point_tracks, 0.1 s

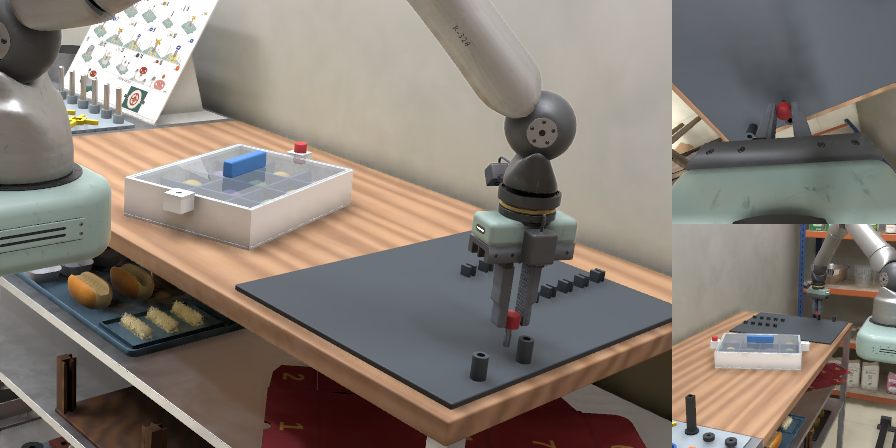R 203 105 1167, -9 95 31, 93 -3 36, 20. Base. Camera 499, 8 -95 -31
0: (525.2, 214.9, 1.130)
1: (494.8, 314.5, 1.160)
2: (525.0, 312.2, 1.174)
base: (0.000, 0.000, 0.000)

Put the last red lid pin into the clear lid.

0: (528.1, 187.0, 1.121)
1: (504.9, 287.6, 1.154)
2: (520.2, 286.7, 1.161)
